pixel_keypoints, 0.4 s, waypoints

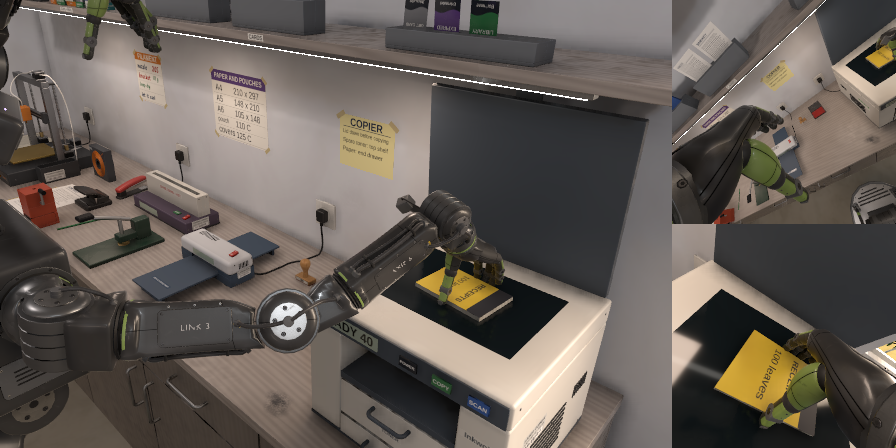R 240 117 1024, -1 87 50, 76 -31 56, 96, tips 15 -13 123, 21 98 125, 4 100 126, -12 99 122, -27 95 107. L -357 -293 910, -1 90 44, -70 31 -65, 96, tips 15 12 123, 21 -106 124, 4 -106 125, -13 -107 122, -28 -104 102. Camera 1665, 0 -90 -44

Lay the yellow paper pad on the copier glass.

R634504497606605497644570497t500495498i500505500m500505500r500504500l500502499 L275130500253243500319232500
